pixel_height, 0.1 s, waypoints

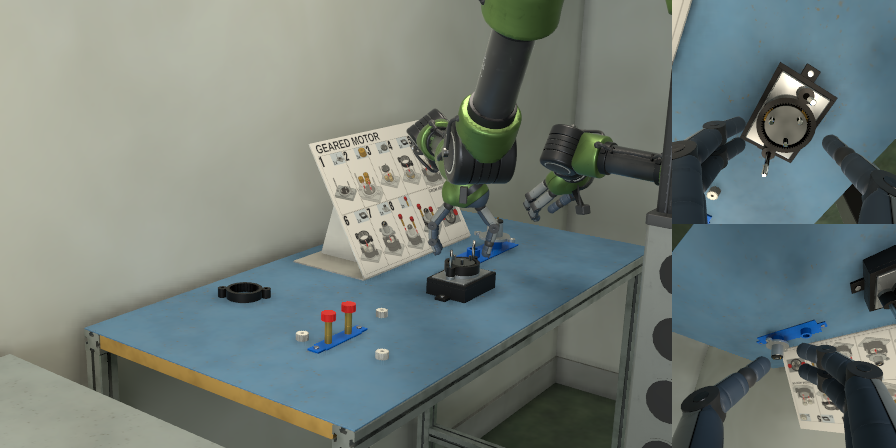R 429 495 1897, -24 72 65, -91 7 -41, 26, tips 0 -22 145, 12 21 147, -12 22 147. L 256 556 1821, -1 100 2, 97 1 -22, 77, tips 0 48 145, 12 -46 147, -12 -47 147. Base. Camera 646, 0 27 96, 100 -1 0

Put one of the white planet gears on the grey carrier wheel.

R534211149498493493499t500500500i500499500m500500500 L452239111507494499501t500500500i500499500m500499500 B500500500
